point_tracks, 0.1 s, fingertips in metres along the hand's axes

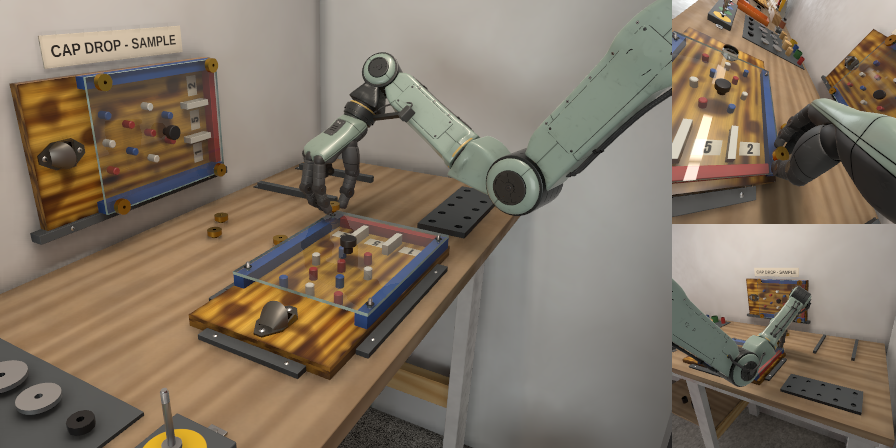R -6 -43 1095, 0 93 36, -88 18 -45, 20, tips 19 35 149, 31 74 150, 8 75 150, -14 51 67. Base. Camera 455, 0 -92 -39
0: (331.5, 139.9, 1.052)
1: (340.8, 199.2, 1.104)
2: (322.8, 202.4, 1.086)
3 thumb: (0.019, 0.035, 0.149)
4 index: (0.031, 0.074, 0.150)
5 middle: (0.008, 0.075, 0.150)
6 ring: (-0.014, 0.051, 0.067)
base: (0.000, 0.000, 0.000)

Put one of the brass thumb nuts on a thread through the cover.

0: (331.5, 141.5, 1.053)
1: (337.4, 201.2, 1.102)
2: (326.1, 203.3, 1.091)
3 thumb: (0.020, 0.049, 0.145)
4 index: (0.030, 0.067, 0.148)
5 middle: (0.008, 0.068, 0.148)
